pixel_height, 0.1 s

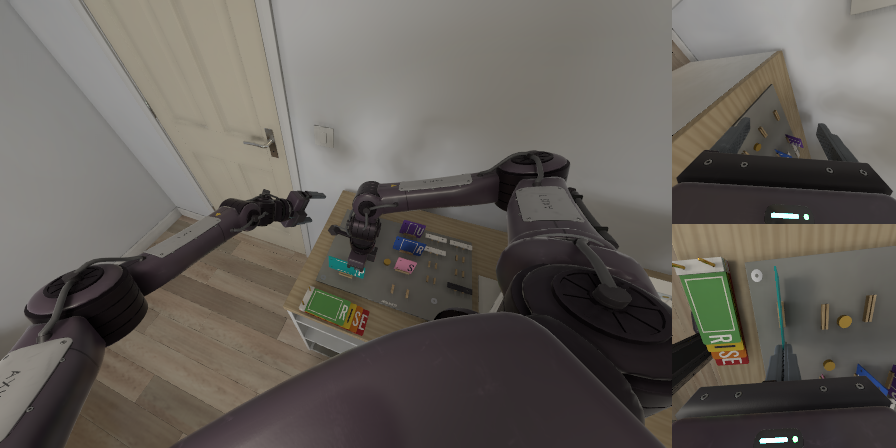R 72 651 341, 0 100 0, 35 0 94, 1. L -72 570 517, 62 55 56, 48 -83 29, 96. Base. Head -26 52. Camera 753, 0 79 62, 100 0 0

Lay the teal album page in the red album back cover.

R360257131493509507499 L314207184 B500500500
